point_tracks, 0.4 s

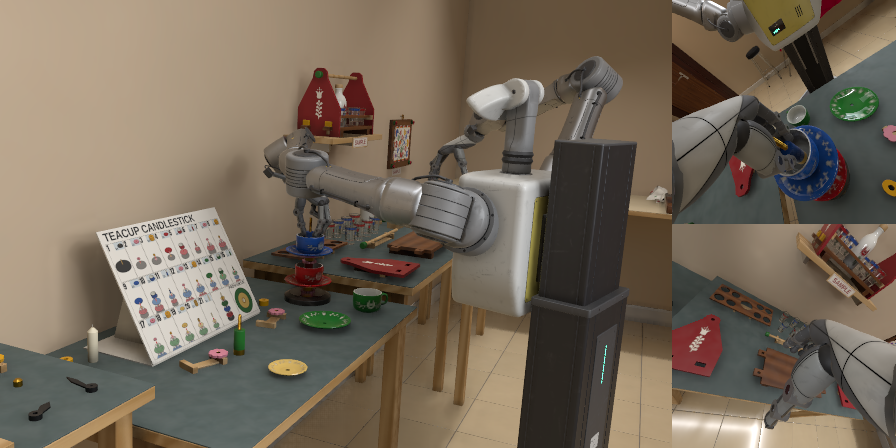R 353 -140 2126, -5 98 18, -76 -15 63, 104, tips 9 -10 133, 25 112 135, 7 113 135, -11 113 131. L -70 20 1892, -5 98 18, -94 -11 32, 20, tips 15 -31 134, 26 -68 135, 7 -67 135, -12 -47 60. Base. Camera 570, 5 -98 -19
0: (451.1, 139.6, 2.104)
1: (465.5, 180.5, 2.087)
2: (431.2, 176.0, 2.165)
3: (0.009, -0.010, 0.133)
4: (0.025, 0.112, 0.135)
5: (0.007, 0.113, 0.135)
6: (-0.011, 0.113, 0.131)
10: (311.7, 187.5, 1.870)
11: (303.0, 229.5, 1.898)
12: (316.3, 231.1, 1.885)
13: (0.015, -0.031, 0.134)
14: (0.026, -0.068, 0.135)
15: (0.007, -0.067, 0.135)
16: (-0.012, -0.047, 0.060)
base: (0.000, 0.000, 0.000)

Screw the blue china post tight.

0: (451.1, 139.5, 2.104)
1: (465.4, 180.4, 2.087)
2: (431.1, 175.9, 2.164)
10: (312.0, 187.6, 1.870)
11: (302.0, 230.5, 1.885)
12: (318.2, 230.4, 1.897)
13: (0.015, -0.027, 0.134)
14: (0.026, -0.073, 0.135)
15: (0.007, -0.072, 0.135)
16: (-0.012, -0.046, 0.062)
